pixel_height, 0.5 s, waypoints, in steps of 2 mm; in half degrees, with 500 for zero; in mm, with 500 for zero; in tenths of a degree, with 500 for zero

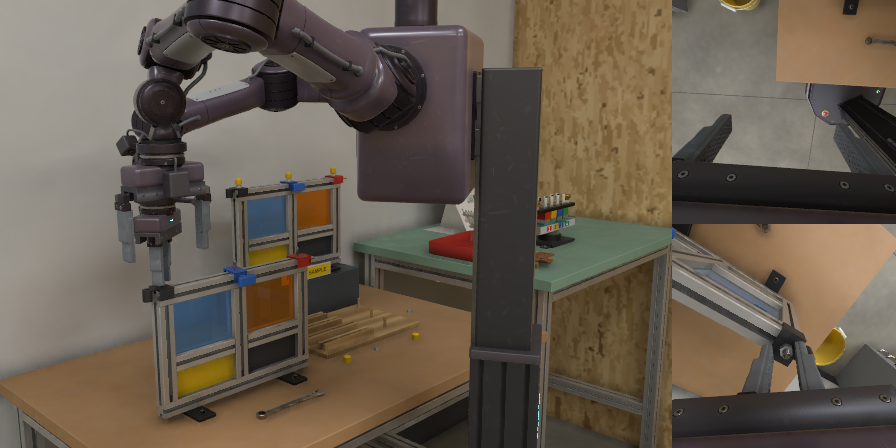R -324 344 1296, 0 100 -1, -14 -1 -99, 23. L -247 228 1029, 0 100 0, 72 0 69, 110. Base. Camera 1344, 0 19 98, 100 1 0

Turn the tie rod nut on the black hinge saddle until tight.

R160276500500439500500 L166246558500500500500 B500500500
